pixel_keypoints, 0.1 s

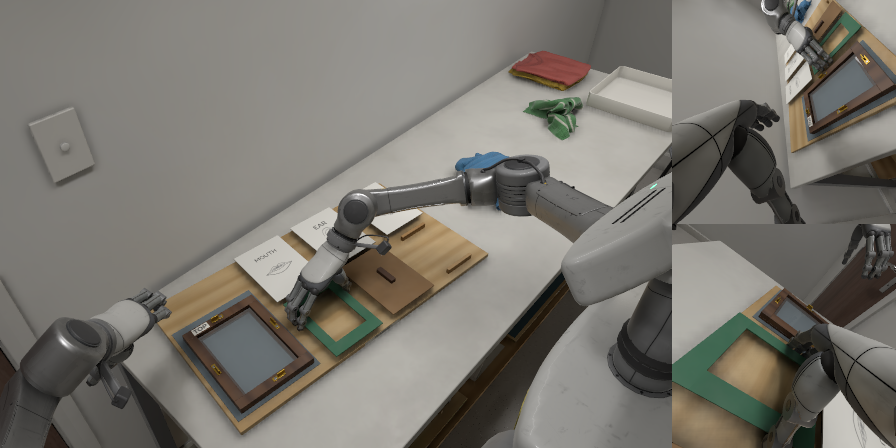R -26 180 1186, 1 77 64, -77 42 -49, 104, tips 8 -20 128, 25 120 130, 6 119 131, -11 120 129. L -347 208 936, -32 50 80, -48 65 -59, 104, tips 7 26 126, 25 -129 125, 7 -129 125, -11 -129 121. Base. Camera 1677, -2 -76 -65

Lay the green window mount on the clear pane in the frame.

R486559494509599495464641495t499515504i499491503m500497500r500497501 L298643500270725500320640500t500500500i500500499m500500500r500500501 B500500500
